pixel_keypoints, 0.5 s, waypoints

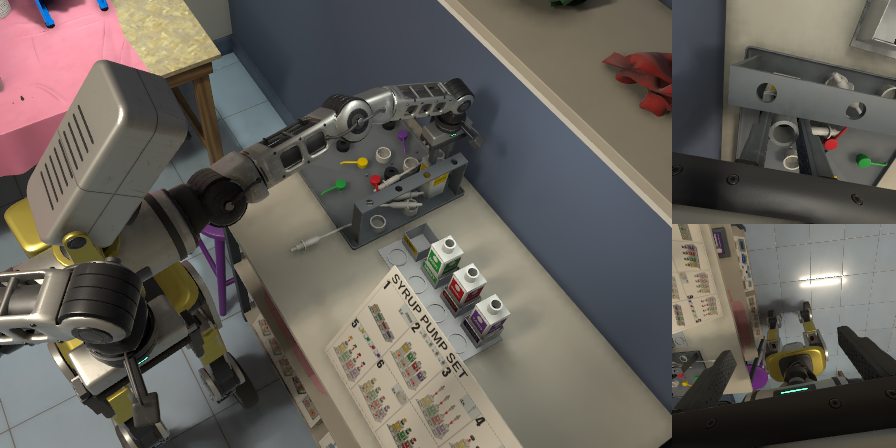R -219 182 723, -4 53 84, -78 51 -36, 110. L 253 -166 1491, -4 53 84, -87 40 -29, 27. Base. Camera 1302, 4 -53 -84

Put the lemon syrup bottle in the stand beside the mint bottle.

L609341500597394502604388497 B500500500
